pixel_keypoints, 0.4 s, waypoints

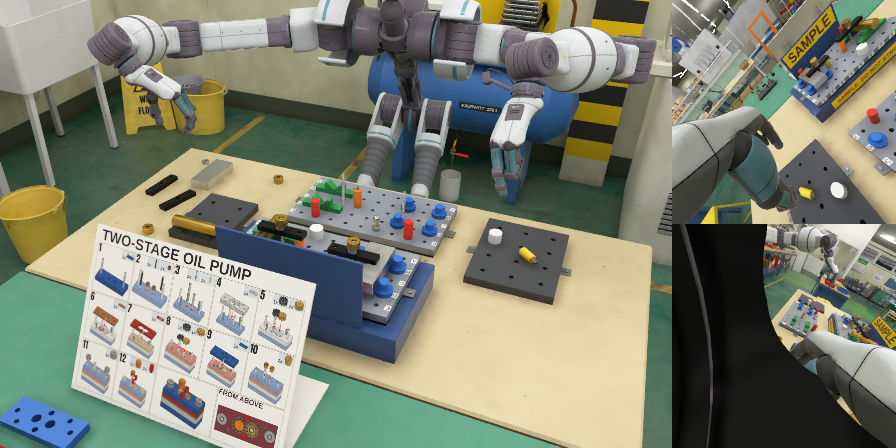R -440 -276 1729, 6 75 66, 92 21 -32, 74, tips 22 11 154, 34 105 155, 9 105 155. L 369 -95 1356, 17 87 46, 49 -48 73, 47, tips 22 -14 153, 22 -107 154, 8 -54 93. Base. Camera 877, -1 -83 -55

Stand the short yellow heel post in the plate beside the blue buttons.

R327288500323343501353351499t500500500i500500500m500500500 L673360505687433490678446503t500486500i500517500m500500500 B500500500
